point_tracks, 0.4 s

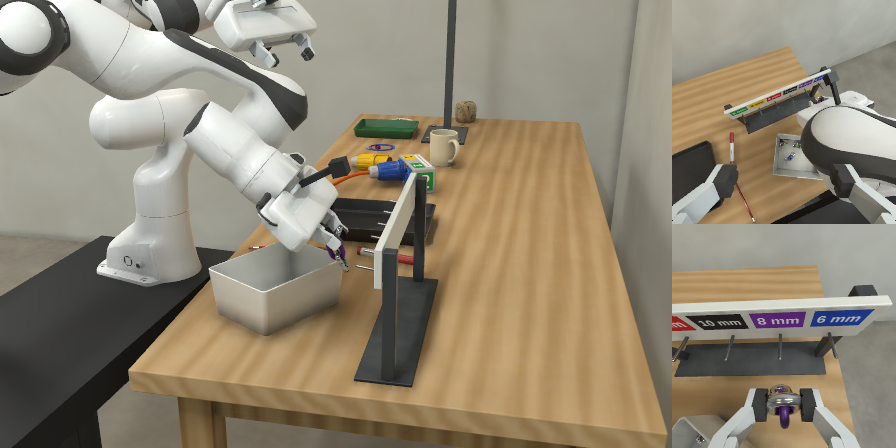R 1 18 1215, 77 64 7, -23 38 -89, 26. L -79 -285 1322, 56 81 -16, -61 28 -74, 80. Camera 639, -1 -94 -35
0: (276.1, 185.5, 1.206)
1: (338.7, 229.0, 1.236)
2: (331.9, 240.8, 1.194)
10: (250.2, 1.2, 1.341)
11: (268.7, 58.9, 1.285)
12: (307.4, 51.8, 1.359)

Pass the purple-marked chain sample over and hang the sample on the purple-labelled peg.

0: (277.8, 187.7, 1.211)
1: (338.6, 234.1, 1.226)
2: (335.8, 238.7, 1.208)
10: (250.1, 1.2, 1.341)
11: (268.6, 58.8, 1.285)
12: (307.4, 51.8, 1.358)
